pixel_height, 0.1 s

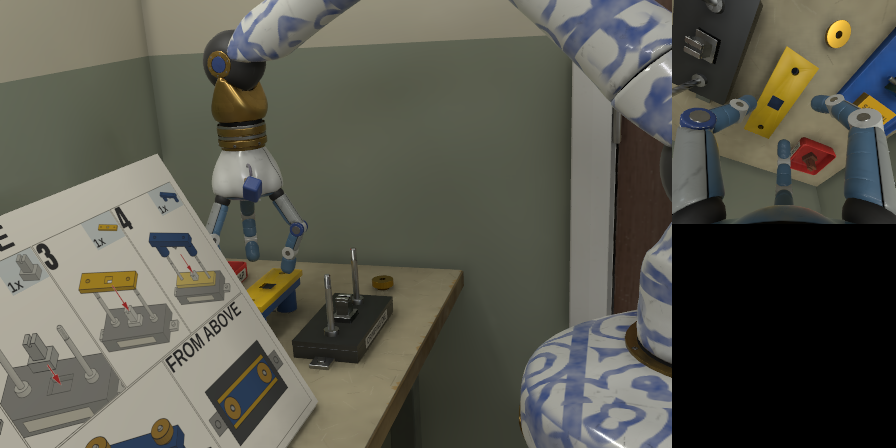R -127 323 946, 0 100 -1, -94 0 33, 70, tips 0 -43 147, 37 22 147, -37 21 146. Base. Camera 408, -2 29 96, 100 7 0

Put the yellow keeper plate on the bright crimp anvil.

R257276063500499500492t500505500i496496500m505498500 B500500500
